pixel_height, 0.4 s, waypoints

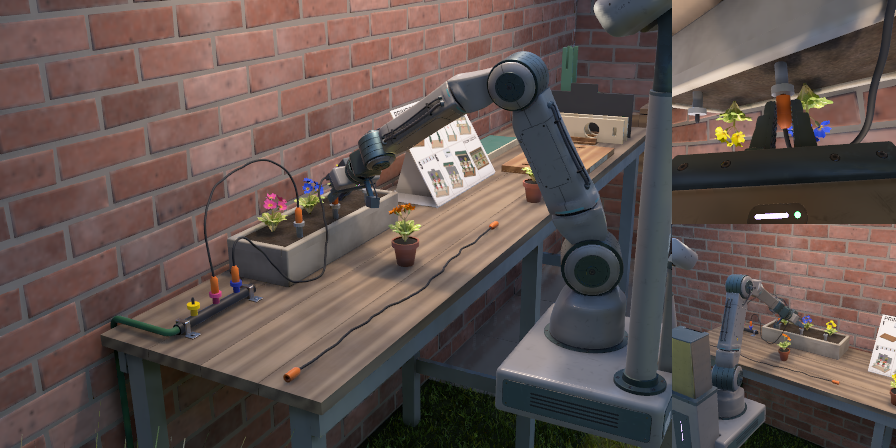R -19 540 1847, -41 63 65, -85 -1 -53, 15. Base. Camera 681, -1 31 95, 100 4 0

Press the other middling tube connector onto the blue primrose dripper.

R335203121497500497485 B500500500
